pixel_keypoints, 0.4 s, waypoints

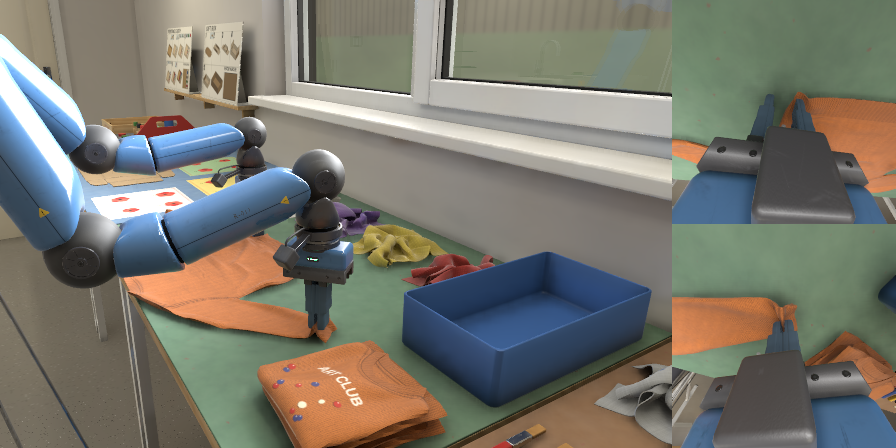R -27 145 820, -1 95 31, 95 10 -28, 4. L -193 11 1264, 0 95 31, 54 26 -80, 28. Base. Camera 1209, 0 -95 -32

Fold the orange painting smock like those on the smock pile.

R482530500476637499488641501 L416428495422507495414498495 B500500500
